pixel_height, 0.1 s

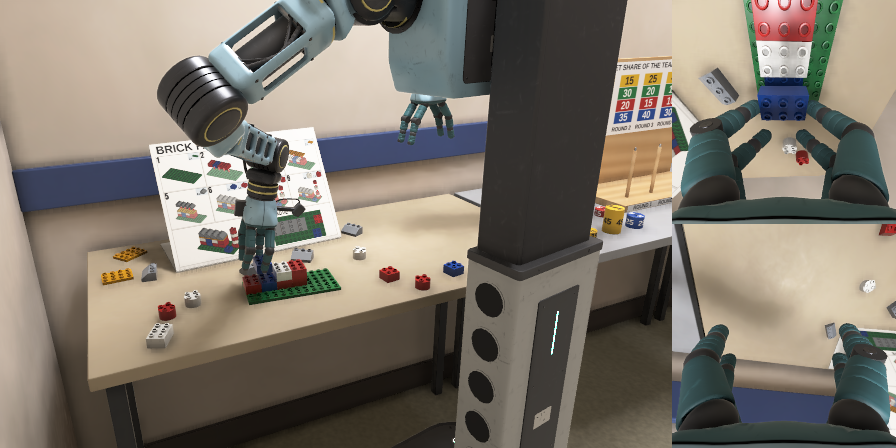R 221 253 1306, 0 100 0, -84 0 -55, 112, tips 19 -66 131, 19 66 131, -19 66 131, -19 -66 131. L -176 438 978, -19 98 -5, 31 1 -95, 43, tips 19 29 131, 19 -31 131, -19 -22 130, -19 22 130. Base. Camera 510, -1 35 94, 100 2 0

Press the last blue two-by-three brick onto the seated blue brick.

R425134257 L253263062500501500485t500495499i500508499m500500500r500501500 B500500500
